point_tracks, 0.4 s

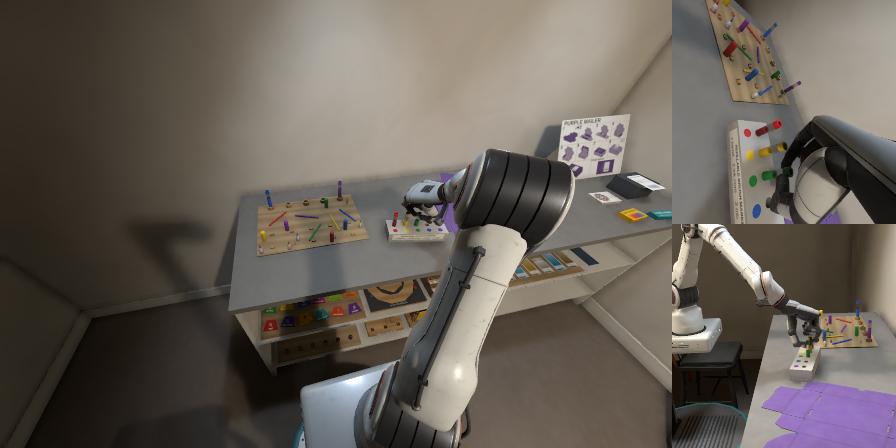R 320 -29 942, 24 50 83, -70 -51 51, 2, tips 24 49 154, 26 80 156, 9 63 89, -14 60 80, -31 60 72. Base. Camera 1520, 0 -72 -69
0: (419.0, 197.4, 0.842)
1: (419.9, 216.9, 0.936)
2: (415.1, 214.2, 0.947)
3: (0.024, 0.049, 0.154)
4: (0.026, 0.080, 0.156)
5: (0.009, 0.063, 0.089)
6: (-0.014, 0.060, 0.080)
7: (-0.031, 0.060, 0.072)
base: (0.000, 0.000, 0.000)

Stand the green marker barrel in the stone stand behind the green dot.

0: (419.0, 197.3, 0.841)
1: (420.4, 217.0, 0.935)
2: (414.5, 213.8, 0.948)
3: (0.024, 0.045, 0.153)
4: (0.026, 0.082, 0.157)
6: (-0.015, 0.061, 0.079)
